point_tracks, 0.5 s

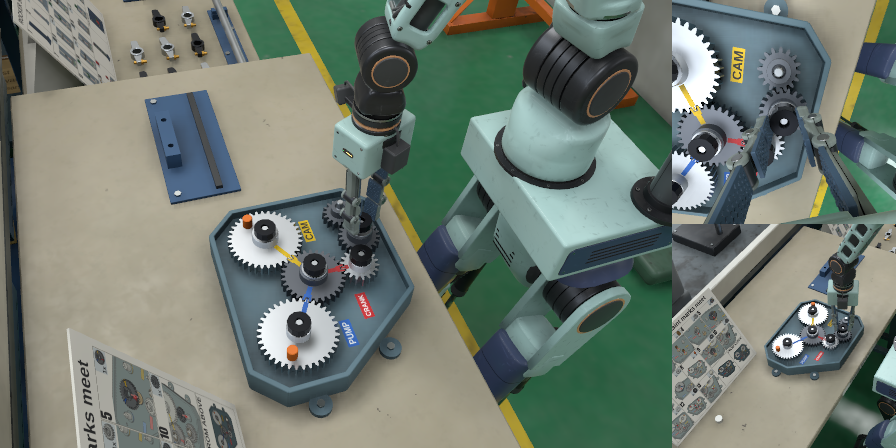R 39 -16 980, -7 65 76, 71 -50 49, 31. Base. Camera 828, 7 -65 -75
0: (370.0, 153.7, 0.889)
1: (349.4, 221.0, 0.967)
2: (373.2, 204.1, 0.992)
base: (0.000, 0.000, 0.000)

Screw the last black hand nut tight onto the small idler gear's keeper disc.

0: (370.1, 153.6, 0.889)
1: (345.8, 223.5, 0.963)
2: (376.5, 201.7, 0.996)
